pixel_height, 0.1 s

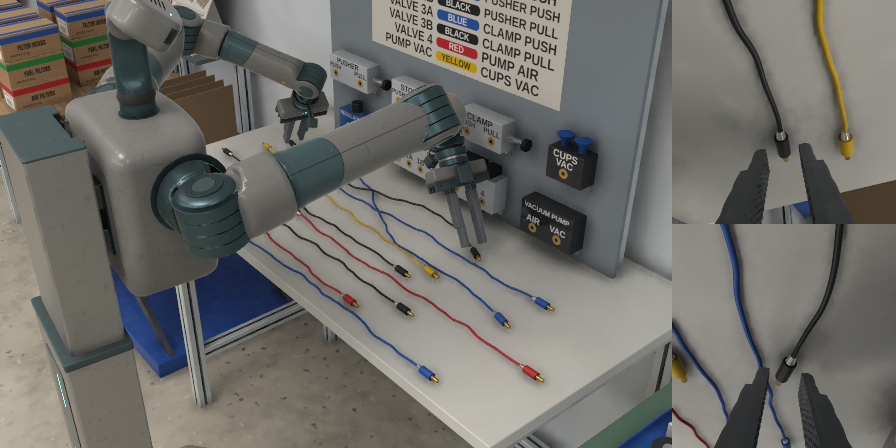R 264 944 1499, 21 82 -53, 93 0 37, 29. L -148 942 2058, -23 82 53, -92 0 -40, 30. Base. Camera 979, -2 51 86, 100 3 0

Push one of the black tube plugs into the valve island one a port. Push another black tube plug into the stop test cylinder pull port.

R472246019500498500500 L292140018499500499500 B500500500
